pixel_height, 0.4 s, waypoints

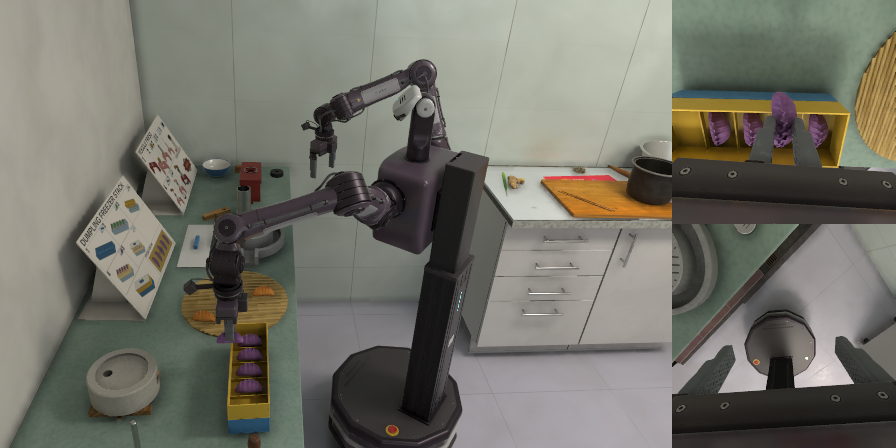R -1 812 1816, 0 100 0, 54 0 84, 110. L -209 911 1024, 0 100 0, -7 0 100, 18. Base. Camera 1055, 3 50 87, 100 -6 0

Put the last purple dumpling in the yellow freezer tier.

R322168244500500500500 L245377135500493500499 B500500500
